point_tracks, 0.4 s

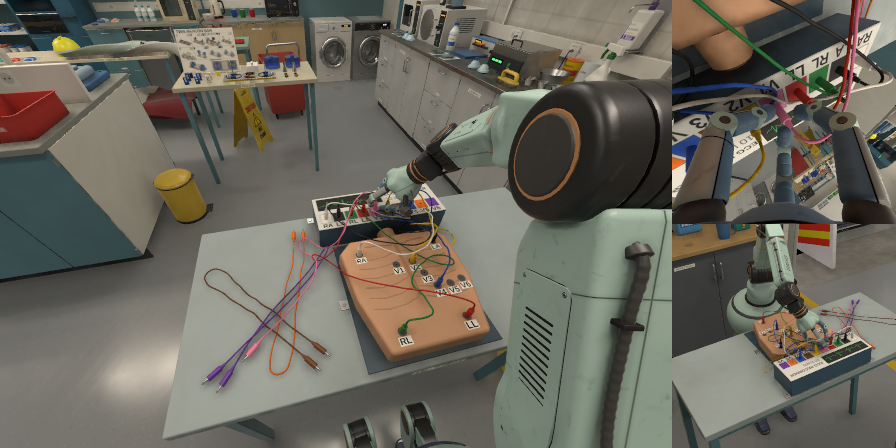R 120 -62 719, -47 38 79, -70 -71 -7, 25, tips 0 -20 146, 18 11 146, -18 10 147. Base. Head -13 46. Camera 587, 0 -70 -72
0: (405.8, 179.8, 0.623)
1: (382.1, 207.0, 0.720)
2: (371.4, 195.9, 0.717)
3: (0.000, -0.020, 0.146)
4: (0.018, 0.011, 0.146)
5: (-0.018, 0.010, 0.147)
base: (0.000, 0.000, 0.000)
head: (-0.225, 0.799)

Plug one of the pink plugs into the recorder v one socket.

0: (395.5, 169.6, 0.621)
1: (382.6, 204.3, 0.713)
2: (370.0, 195.5, 0.719)
4: (0.017, 0.010, 0.146)
5: (-0.017, 0.010, 0.147)
head: (-0.223, 0.799)
